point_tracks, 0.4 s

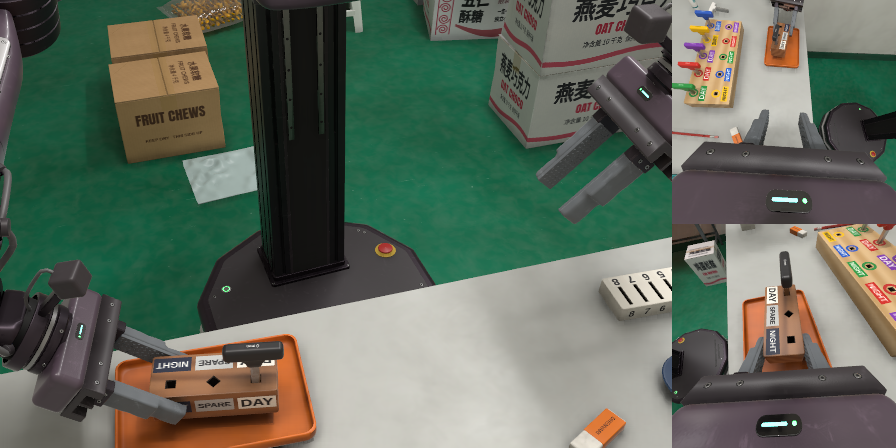R -157 156 733, 79 43 45, 8 64 -76, 50. L 208 -31 695, -66 65 38, -19 -63 75, 43. Camera 633, 0 -76 -64
0: (53.1, 340.2, 0.679)
1: (174.6, 356.5, 0.759)
2: (168.8, 414.8, 0.706)
10: (670.9, 95.6, 0.650)
11: (549.0, 169.7, 0.719)
12: (577.8, 210.8, 0.672)

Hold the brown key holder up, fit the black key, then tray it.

0: (53.9, 339.8, 0.681)
1: (174.5, 362.4, 0.754)
2: (170.0, 406.7, 0.714)
10: (670.7, 95.0, 0.650)
11: (548.9, 169.3, 0.719)
12: (577.7, 210.2, 0.672)
